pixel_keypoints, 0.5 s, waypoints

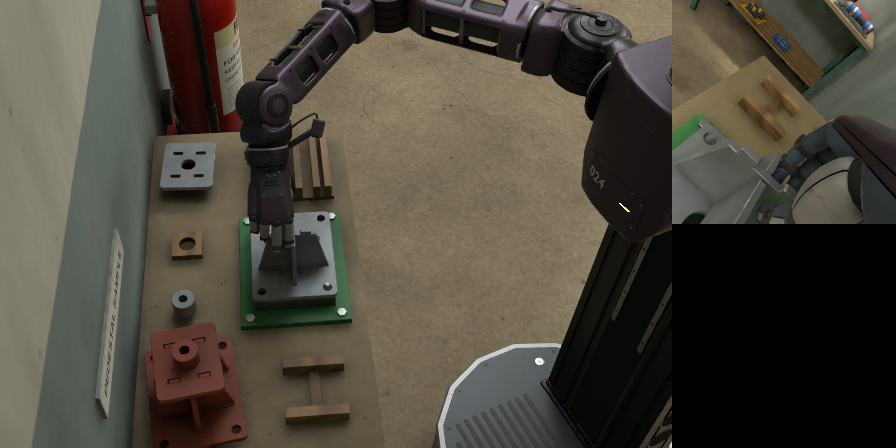R -82 17 1261, -4 64 77, 14 77 -63, 14, tips 14 28 104, 19 55 104, 3 54 105, -8 34 55, -18 33 50. Base. Camera 1088, 1 -65 -76

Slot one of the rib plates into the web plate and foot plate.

R441419486440486490444519485t500494500i500504500m502501500r500500500l500500500 B500500500
